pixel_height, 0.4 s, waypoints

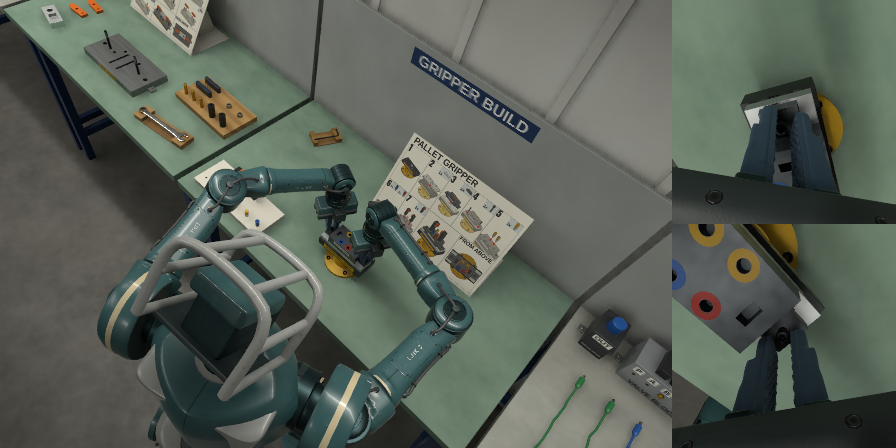R 217 1142 685, -1 100 0, 96 1 27, 13. L 120 1144 791, 0 100 0, 96 0 28, 13. Base. Camera 1253, 9 82 57, 99 -11 0

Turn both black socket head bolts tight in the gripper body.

R367256112500399500500 L329225110501400500500 B500500500
